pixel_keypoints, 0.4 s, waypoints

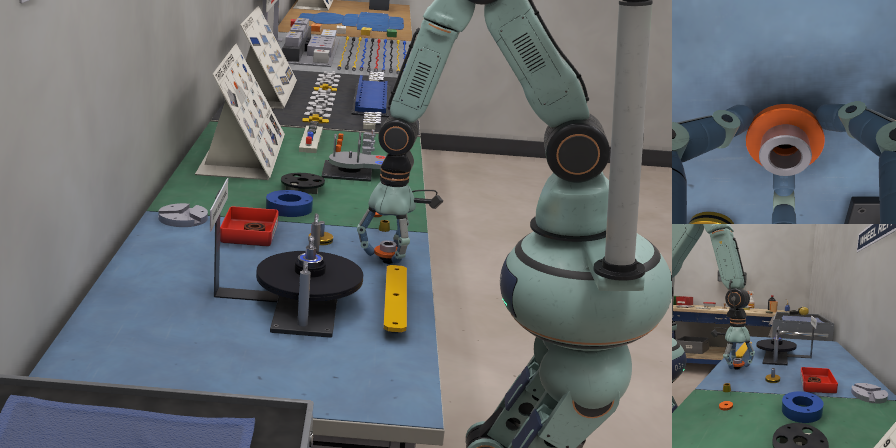R 108 55 2016, -7 93 35, -55 26 -80, 52, tips 0 -33 146, 30 17 146, -30 17 146. Base. Camera 1648, 6 -93 -36

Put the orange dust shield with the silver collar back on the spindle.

R556446497558521494545533500t500510497i487492496m512493496 B500500500
